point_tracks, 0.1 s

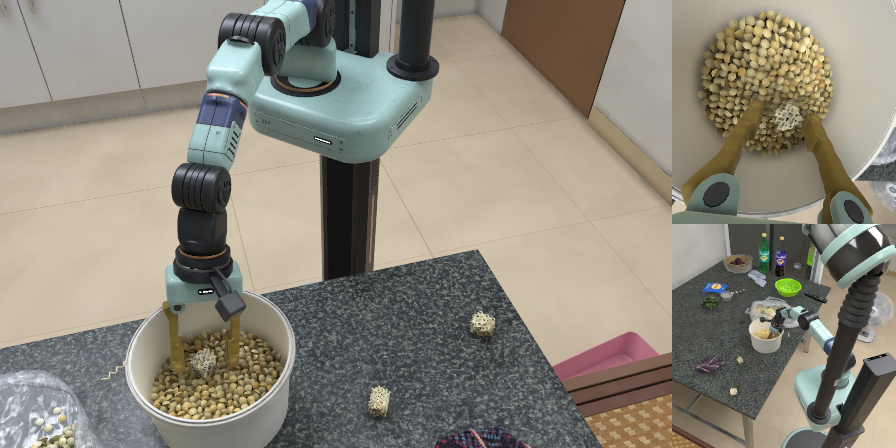R -165 165 803, -6 92 39, -96 6 -29, 50. Camera 1520, 0 -73 -68
0: (202.5, 269.3, 0.757)
1: (231.8, 350.8, 0.813)
2: (175.8, 357.3, 0.793)

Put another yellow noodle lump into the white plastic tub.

0: (202.4, 269.2, 0.757)
1: (231.7, 350.8, 0.813)
2: (175.7, 357.2, 0.793)
